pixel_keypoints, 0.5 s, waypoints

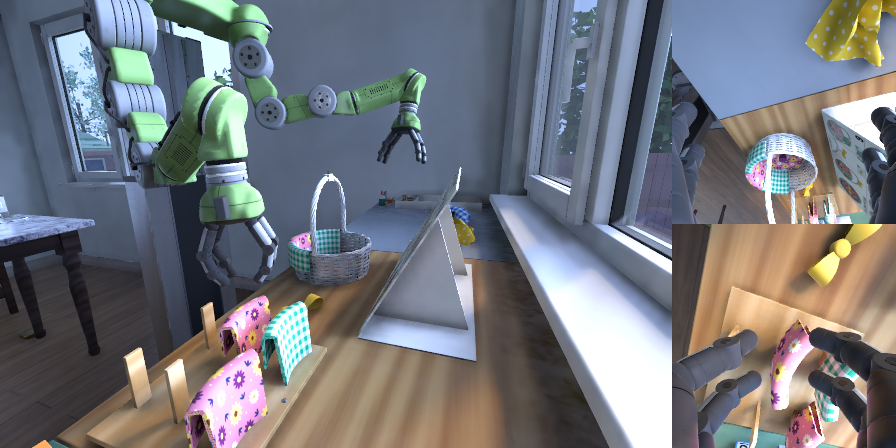R -152 81 515, 9 96 25, 100 -9 -1, 38, tips 18 -27 147, 18 27 146, -18 27 146, -18 -27 146. L 220 -220 1055, -14 99 4, 75 13 -65, 126, tips 18 74 147, 18 -74 147, -18 -74 147, -18 74 147. Base. Camera 328, -4 -97 -24

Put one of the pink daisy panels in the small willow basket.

R382479393380597409416598377t500499500i500500500m500500500r500500500 L569349500 B500500500
